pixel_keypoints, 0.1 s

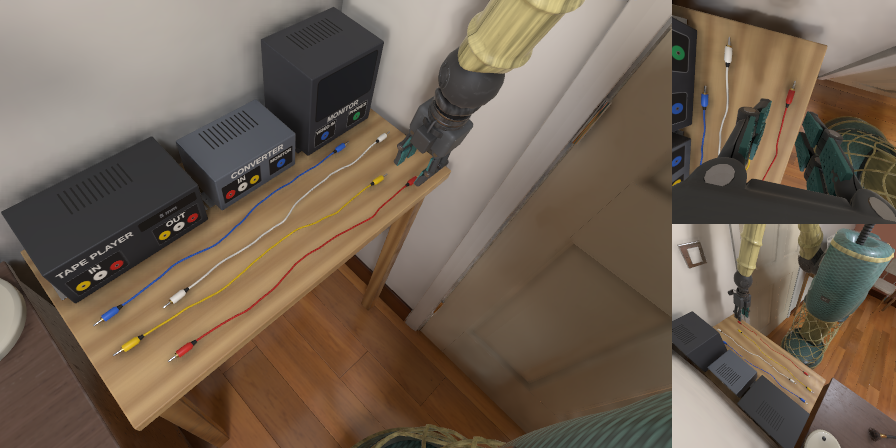R 154 -115 789, -15 39 91, 65 73 -21, 44. Camera 679, 9 -53 -84

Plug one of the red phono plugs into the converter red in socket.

R601358513
